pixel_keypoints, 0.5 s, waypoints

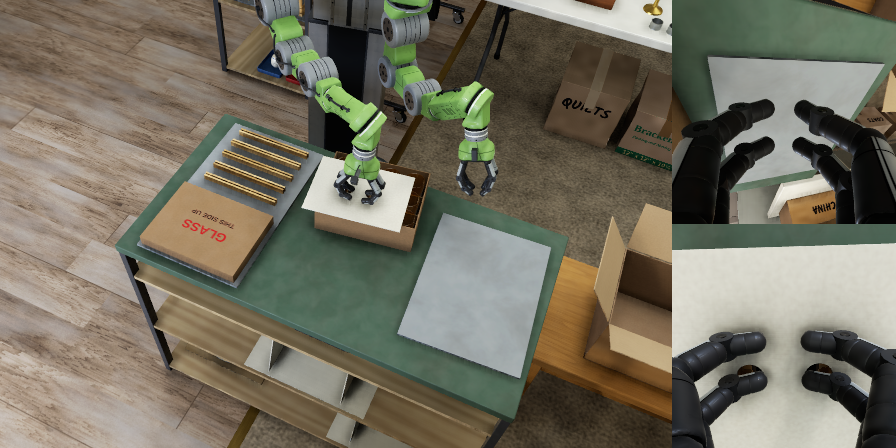R 60 -73 1771, -8 72 69, -96 -24 14, 25, tips 19 -20 131, 18 21 131, -18 22 131, -18 -22 131. L 388 -99 1769, 13 86 49, 95 5 -32, 16, tips 18 16 147, 18 -16 147, -18 -16 146, -18 16 147. Base. Camera 1482, 3 -61 -79

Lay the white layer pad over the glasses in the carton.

R539400514542453514529448514t500500501i500500500m500487494r500513493 L638385500644445501635445499t500500500i500500500m500500500r500500500 B500500500
